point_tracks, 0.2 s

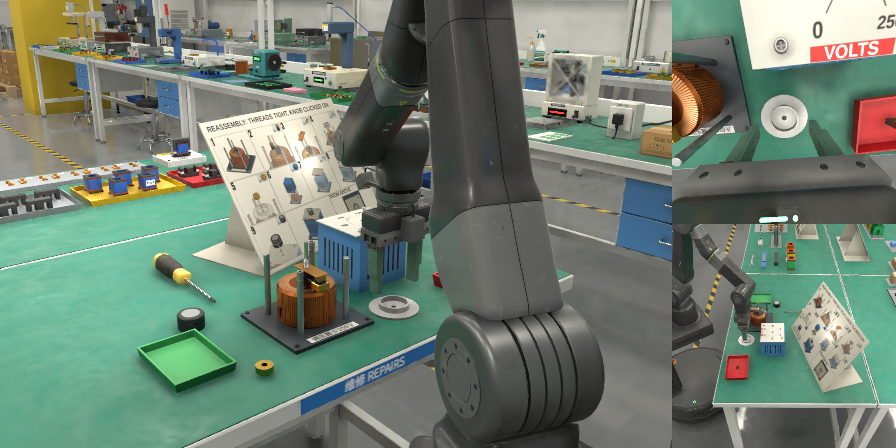R 94 89 1031, -1 95 32, 78 -20 60, 70. Base. Camera 469, 1 -95 -32
0: (396.5, 207.2, 0.992)
1: (372.9, 285.9, 1.004)
2: (413.5, 271.8, 1.058)
base: (0.000, 0.000, 0.000)

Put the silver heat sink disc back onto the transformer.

0: (396.6, 212.6, 0.994)
1: (373.0, 291.0, 1.006)
2: (413.3, 276.6, 1.060)
